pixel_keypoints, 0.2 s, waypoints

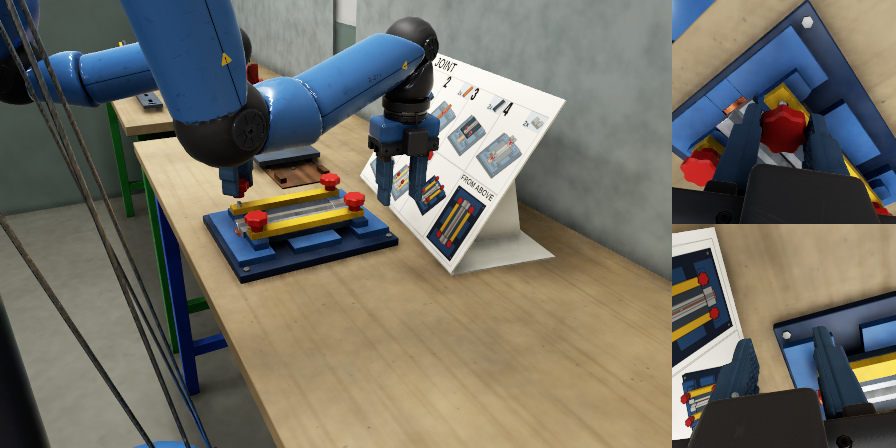R 100 -48 849, -1 89 46, -94 15 -31, 44. L -168 -69 924, -1 89 46, 37 -42 83, 34. Base. Camera 1303, 1 -89 -45

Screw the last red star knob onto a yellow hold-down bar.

R567342500 L396339502405438486398444517 B500500500
